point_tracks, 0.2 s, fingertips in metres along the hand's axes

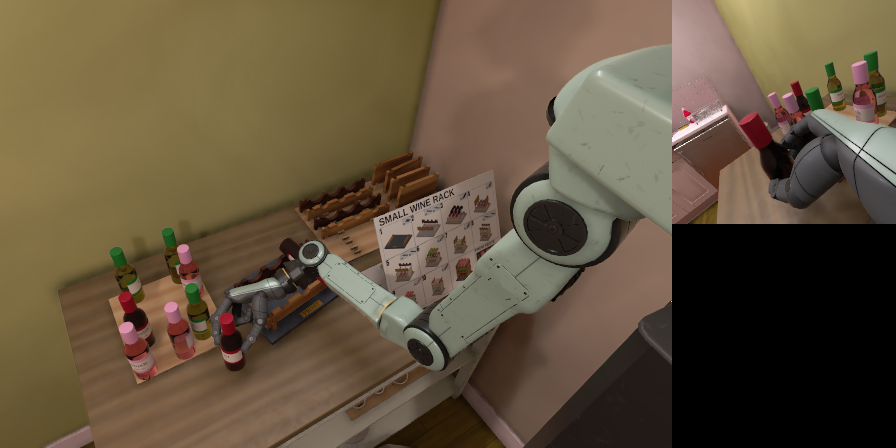R -229 260 990, -27 93 -25, -96 -24 16, 40, tips 19 27 148, 30 85 150, 7 86 149, -13 52 67. Base. Camera 1012, 6 -71 -70
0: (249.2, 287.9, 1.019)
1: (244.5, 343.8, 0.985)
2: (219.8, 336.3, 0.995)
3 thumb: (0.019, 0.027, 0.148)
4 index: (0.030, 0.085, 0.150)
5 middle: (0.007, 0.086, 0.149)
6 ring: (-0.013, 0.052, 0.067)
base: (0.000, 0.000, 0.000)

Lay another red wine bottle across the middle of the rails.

0: (247.6, 282.1, 1.010)
1: (242.1, 337.4, 0.985)
2: (223.1, 332.4, 0.990)
3 thumb: (0.023, 0.060, 0.139)
4 index: (0.029, 0.068, 0.146)
5 middle: (0.007, 0.071, 0.144)
